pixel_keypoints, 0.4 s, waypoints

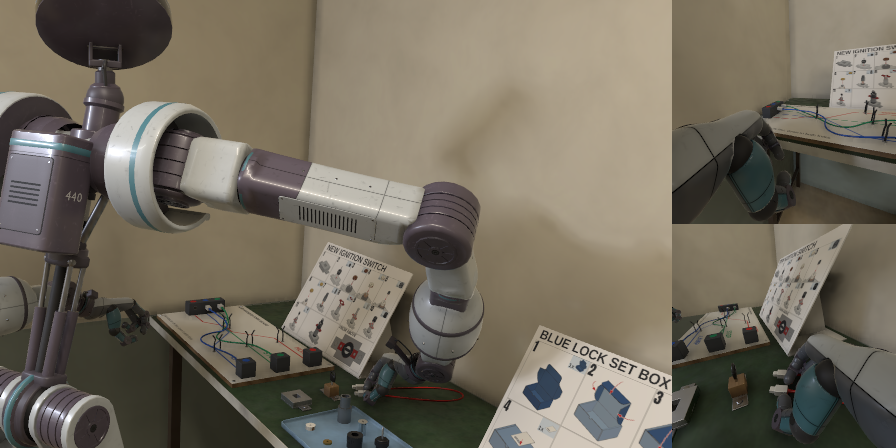R 71 412 1642, -63 74 24, 8 -25 97, 9, tips 25 38 133, 26 79 136, 9 55 93. L -547 318 1907, 52 84 18, -33 39 -86, 10, tips 24 -37 134, 26 -79 136, 9 -54 93. Base. Camera 1481, 6 -98 -17

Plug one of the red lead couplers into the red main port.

R561702500528757502529750498t499504500i500495500m500500500 L280616500300674498308663502t499500500i499500500m500500500 B500500500
